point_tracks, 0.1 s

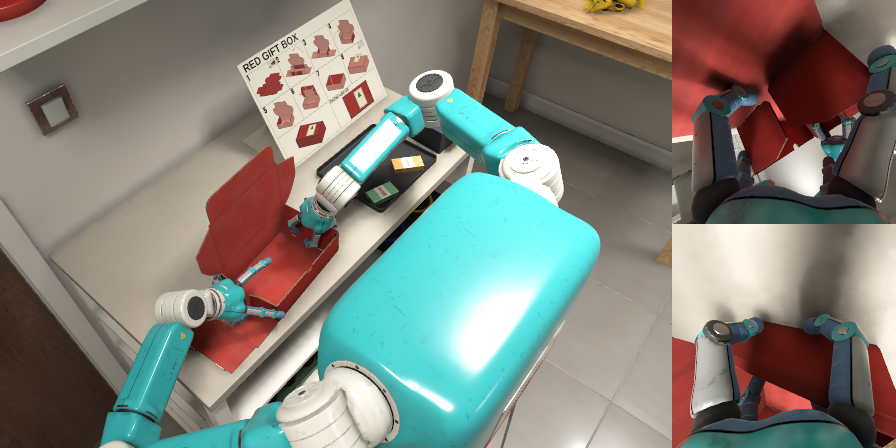R -70 14 1283, -35 40 85, 14 91 -38, 51, tips 0 -38 122, 36 0 122, 0 27 122, -20 0 122. L -174 151 1155, 46 0 89, -78 -47 41, 126, tips 0 93 110, 44 0 122, 0 -76 123, -84 0 117. Base. Camera 1901, -2 -64 -76
0: (321.8, 207.1, 1.181)
1: (303.1, 215.4, 1.296)
2: (306.7, 243.2, 1.269)
3: (0.000, -0.038, 0.122)
4: (0.036, 0.000, 0.122)
5: (0.000, 0.027, 0.122)
6: (-0.020, 0.000, 0.122)
10: (215.0, 302.0, 1.049)
11: (228.0, 277.2, 1.185)
12: (278.1, 313.3, 1.125)
13: (0.000, 0.093, 0.110)
14: (0.044, 0.000, 0.122)
15: (0.000, -0.076, 0.123)
16: (-0.084, 0.000, 0.117)
base: (0.000, 0.000, 0.000)

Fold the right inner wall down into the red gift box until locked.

0: (322.8, 207.4, 1.188)
1: (304.1, 216.8, 1.300)
2: (307.1, 240.2, 1.279)
3: (0.000, -0.035, 0.121)
4: (0.031, 0.000, 0.121)
5: (0.000, 0.018, 0.119)
6: (-0.008, 0.000, 0.117)
10: (215.3, 303.9, 1.054)
11: (228.5, 279.1, 1.191)
12: (278.2, 315.0, 1.130)
13: (0.000, 0.091, 0.111)
14: (0.054, 0.000, 0.123)
15: (-0.001, -0.071, 0.126)
